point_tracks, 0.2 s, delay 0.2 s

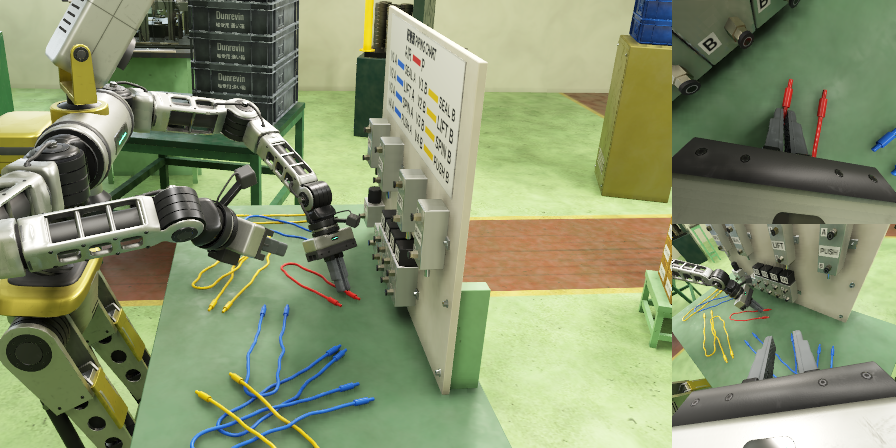R -102 34 1109, 51 22 83, 78 27 -56, 26. L 15 137 1565, 29 96 1, -76 24 -61, 4. Base. Camera 758, 3 -92 -39
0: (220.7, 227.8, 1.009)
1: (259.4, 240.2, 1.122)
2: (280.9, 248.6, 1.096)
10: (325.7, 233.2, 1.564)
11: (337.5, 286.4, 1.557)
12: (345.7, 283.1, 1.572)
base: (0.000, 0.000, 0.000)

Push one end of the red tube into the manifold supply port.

10: (324.4, 223.9, 1.559)
11: (336.9, 276.9, 1.554)
12: (343.7, 274.3, 1.567)
